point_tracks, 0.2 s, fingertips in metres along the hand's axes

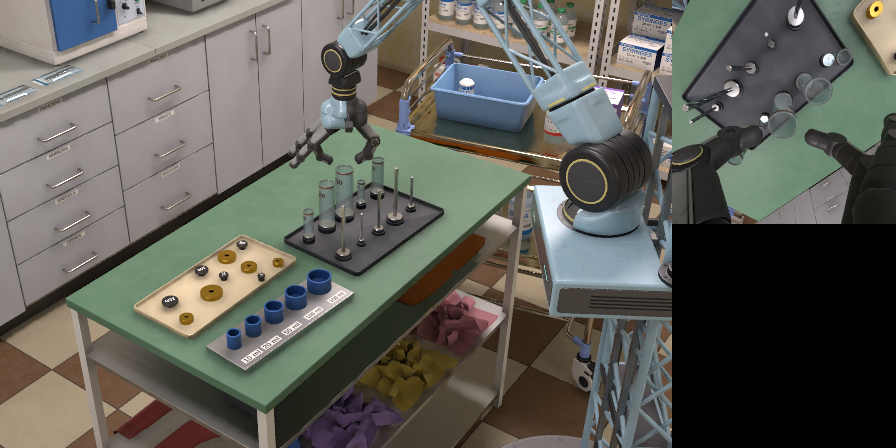R 20 -158 2363, 0 85 53, -100 4 -6, 52, tips 0 -39 162, 30 125 157, 0 37 163, -30 125 157. Camera 1300, 0 -85 -53
0: (343.0, 115.8, 2.299)
1: (357.3, 159.0, 2.365)
2: (328.3, 160.1, 2.361)
3 thumb: (0.000, -0.039, 0.162)
4 index: (0.030, 0.125, 0.157)
5 middle: (0.000, 0.037, 0.163)
6 ring: (-0.030, 0.125, 0.157)

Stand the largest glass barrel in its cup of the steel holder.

0: (343.4, 122.2, 2.306)
1: (357.7, 165.1, 2.372)
2: (328.7, 166.2, 2.368)
